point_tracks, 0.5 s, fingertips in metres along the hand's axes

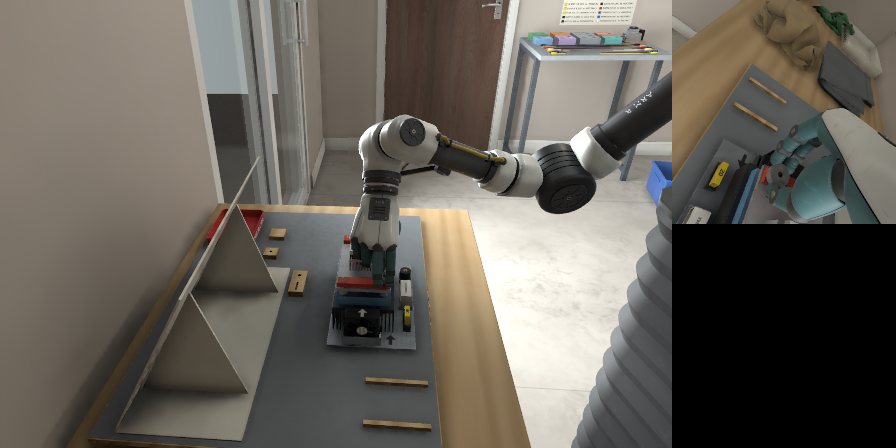R 84 87 843, 3 86 52, -17 51 -84, 16, tips 15 31 124, 23 62 125, 6 61 125, -10 41 57, -21 42 51. Base. Camera 1466, -2 -85 -52
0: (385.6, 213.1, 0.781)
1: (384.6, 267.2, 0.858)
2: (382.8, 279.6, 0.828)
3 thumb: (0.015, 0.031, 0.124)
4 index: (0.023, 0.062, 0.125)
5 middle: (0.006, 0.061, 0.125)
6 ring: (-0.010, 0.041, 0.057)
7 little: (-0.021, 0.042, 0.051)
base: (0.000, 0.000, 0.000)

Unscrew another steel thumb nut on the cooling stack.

0: (385.1, 213.0, 0.780)
1: (390.5, 267.6, 0.855)
2: (376.3, 279.2, 0.828)
3 thumb: (0.015, 0.028, 0.124)
4 index: (0.023, 0.065, 0.125)
5 middle: (0.006, 0.065, 0.125)
6 ring: (-0.010, 0.041, 0.058)
7 little: (-0.021, 0.042, 0.052)
